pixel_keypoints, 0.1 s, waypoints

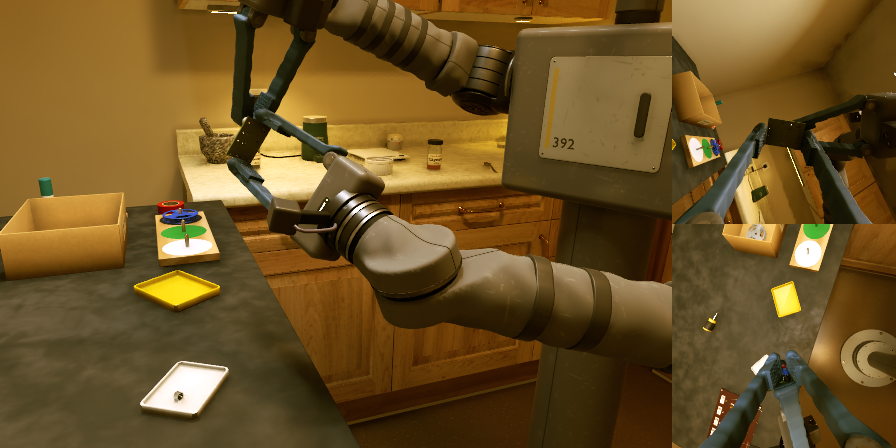R -101 -128 610, -34 86 39, 68 -6 73, 6. L -90 -90 591, -65 -54 52, 53 -83 -20, 48. Camera 345, 1 -95 -30

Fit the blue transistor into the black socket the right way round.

R448186497410338499425340494 L486459505432347507408413504
